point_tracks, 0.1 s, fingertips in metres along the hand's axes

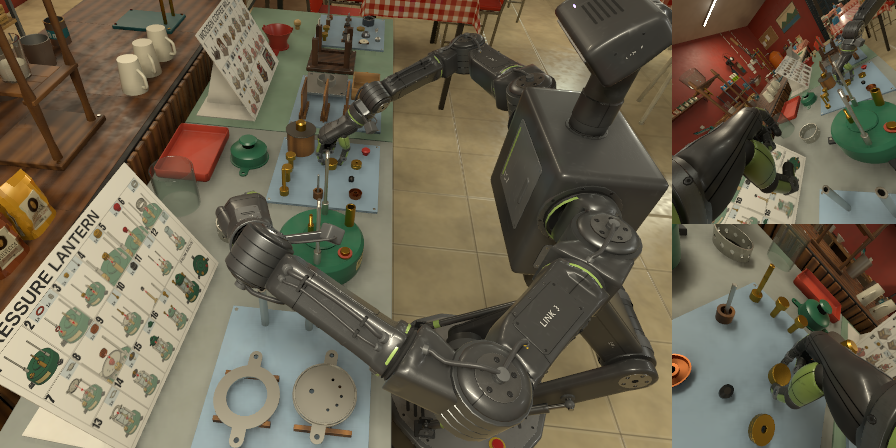R -13 -177 1290, -6 71 70, -100 -1 -7, 18, tips 15 23 124, 15 69 125, 6 44 71, -10 40 63, -21 39 56. L -135 20 766, -15 40 90, 27 90 -35, 28, tips 16 -17 107, 16 -76 108, 6 -44 74, -10 -40 66, -21 -39 59. Base. Camera 808, 5 -71 -71
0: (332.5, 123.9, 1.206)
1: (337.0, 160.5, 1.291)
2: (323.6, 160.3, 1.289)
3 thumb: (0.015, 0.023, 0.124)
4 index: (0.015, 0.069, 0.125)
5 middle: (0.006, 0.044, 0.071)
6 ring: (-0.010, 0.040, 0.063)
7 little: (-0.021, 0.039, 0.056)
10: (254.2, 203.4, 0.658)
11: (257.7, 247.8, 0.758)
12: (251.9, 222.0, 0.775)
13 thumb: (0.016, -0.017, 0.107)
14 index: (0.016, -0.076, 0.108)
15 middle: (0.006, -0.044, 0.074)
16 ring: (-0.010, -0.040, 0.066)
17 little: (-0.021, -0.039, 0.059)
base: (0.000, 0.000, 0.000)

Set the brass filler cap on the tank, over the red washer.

0: (332.6, 123.8, 1.205)
1: (334.4, 160.4, 1.290)
2: (326.1, 160.2, 1.288)
3 thumb: (0.015, 0.033, 0.122)
4 index: (0.016, 0.059, 0.123)
5 middle: (0.006, 0.044, 0.068)
6 ring: (-0.010, 0.040, 0.060)
7 little: (-0.020, 0.040, 0.054)
10: (254.3, 203.5, 0.657)
11: (257.8, 247.9, 0.757)
12: (252.0, 222.1, 0.774)
17 little: (-0.022, -0.039, 0.060)
